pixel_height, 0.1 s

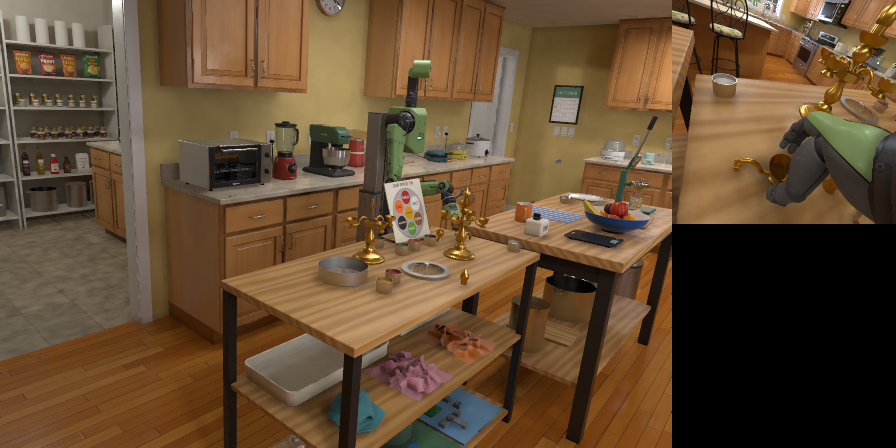R 609 599 2189, 23 97 2, 7 0 -100, 58, tips 15 10 124, 23 83 125, 6 83 125, -10 40 66. Base. Camera 640, 1 26 97, 100 -5 0

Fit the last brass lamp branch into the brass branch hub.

R458232037500500500501t500500500i500499500r500500500 B500500500
